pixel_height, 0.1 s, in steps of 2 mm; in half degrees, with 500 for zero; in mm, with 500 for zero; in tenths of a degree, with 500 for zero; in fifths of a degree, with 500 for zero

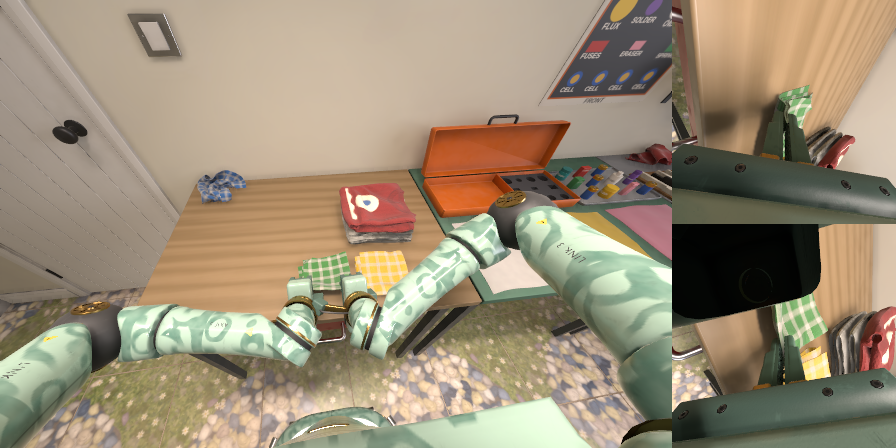R 22 535 266, -20 69 69, -10 -72 69, 4. L -72 532 259, -1 69 73, -10 -72 68, 5. Base. Head -8 48. Camera 1347, 0 74 67, 100 0 0

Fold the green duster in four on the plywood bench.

R344287405500500500496 L307289406500500500495
